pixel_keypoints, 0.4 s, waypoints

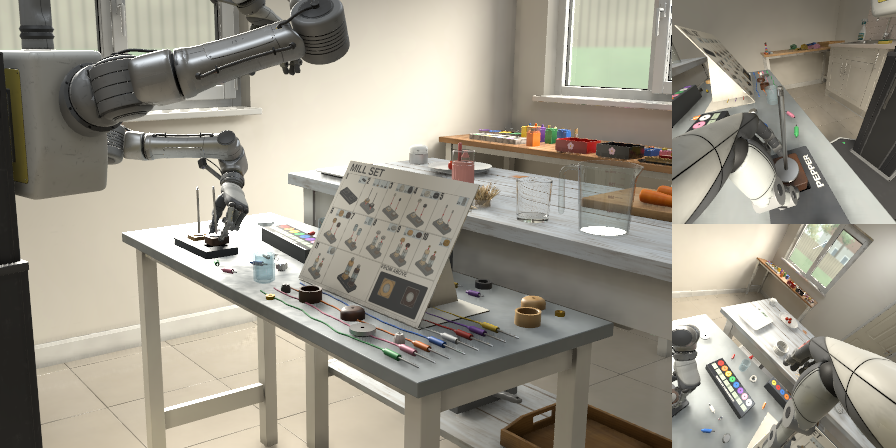R -154 -358 1879, 0 98 21, 68 -16 71, 104, tips 9 -10 133, 25 112 135, 7 113 135, -11 113 131. L -309 27 2116, -38 92 -9, -58 -16 80, 29, tips 13 -19 134, 17 -79 136, 7 -49 67, -11 -47 60. Base. Camera 529, 0 -98 -22

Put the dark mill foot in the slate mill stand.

R432189500 L399457501379519498385523504t502479496i502523494m500501501r500501500
